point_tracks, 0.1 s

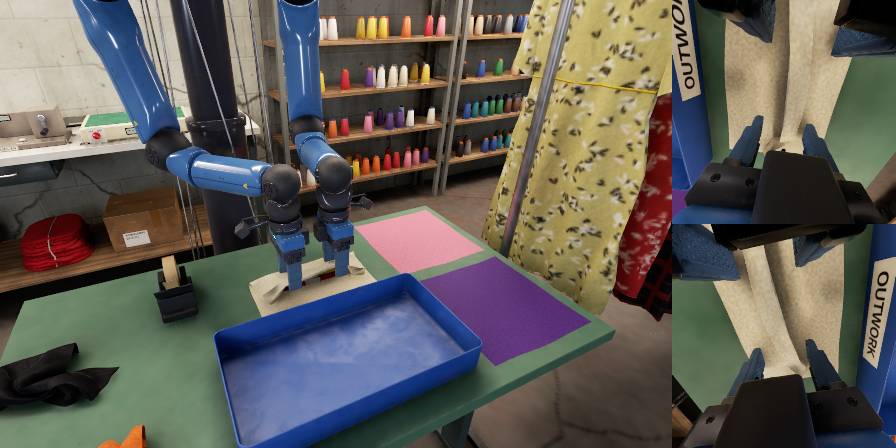R -103 115 831, 1 87 49, 42 44 -79, 60. L -1 92 871, 1 87 49, -42 -44 79, 57. Base. Camera 548, -1 -87 -49
0: (284.7, 228.1, 0.772)
1: (283.4, 264.8, 0.862)
2: (295.0, 284.5, 0.799)
10: (333.7, 217.3, 0.812)
11: (327.8, 253.8, 0.902)
12: (341.5, 271.1, 0.840)
base: (0.000, 0.000, 0.000)

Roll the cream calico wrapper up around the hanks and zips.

0: (286.0, 230.3, 0.764)
1: (284.9, 267.6, 0.853)
2: (296.1, 286.7, 0.793)
10: (335.4, 219.1, 0.805)
11: (329.2, 255.7, 0.895)
12: (343.1, 273.3, 0.833)
